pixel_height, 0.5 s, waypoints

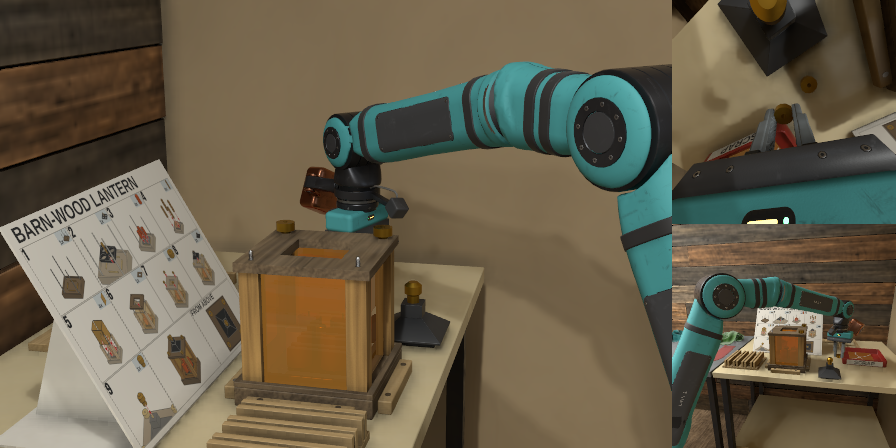R 28 452 1427, 0 100 1, -56 1 -83, 23. Camera 518, 0 24 97, 100 2 0

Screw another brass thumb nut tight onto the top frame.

R344206195500398500490
